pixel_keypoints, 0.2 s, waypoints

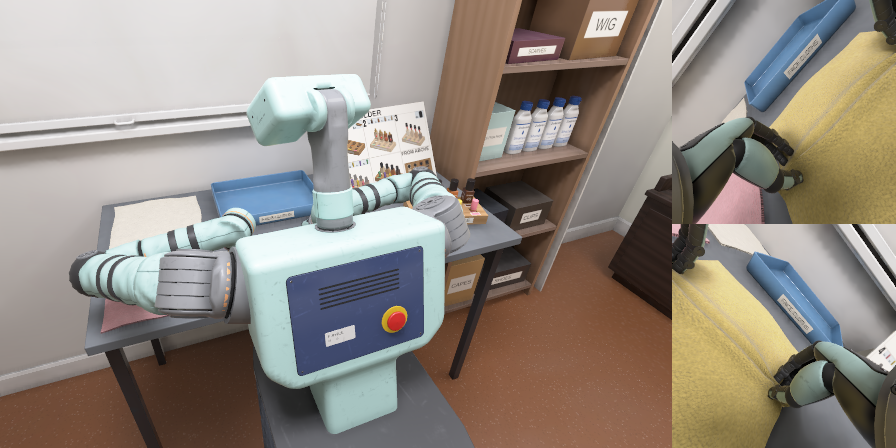R -75 66 1124, -4 82 57, -39 -53 75, 3, tips 13 31 105, 18 47 105, 4 46 106. L -256 100 1061, -4 82 57, 38 54 -75, 18, tips 12 -21 105, 18 -54 106, 3 -50 107. Base. Camera 707, 4 -82 -56

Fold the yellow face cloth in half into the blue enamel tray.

R473481501473536504471532498t502523490i499489495m500492496 L399500501404559507403553494t502485497i499510497m501505497 B500500500
